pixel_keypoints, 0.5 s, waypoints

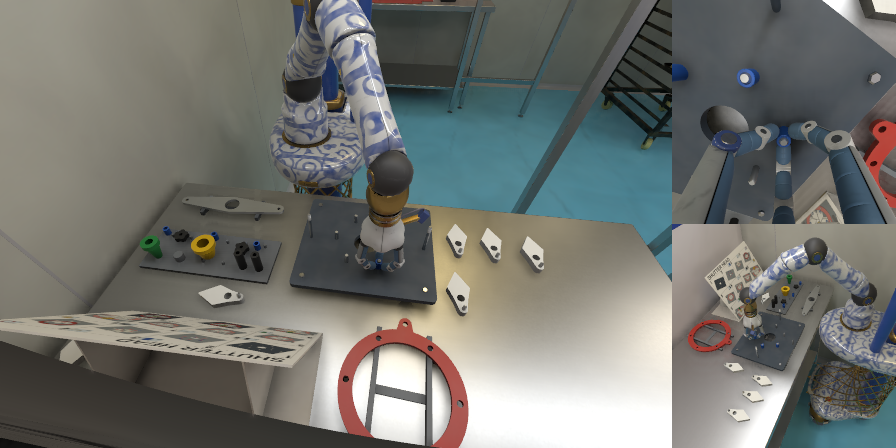R 96 86 690, 3 67 74, -16 74 -66, 14, tips 0 -15 146, 13 6 146, -13 7 146. Base. Camera 620, -1 -68 -73

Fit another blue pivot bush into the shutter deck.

R541488472537532479535555471t500496500i503503500m497503500 B500500500
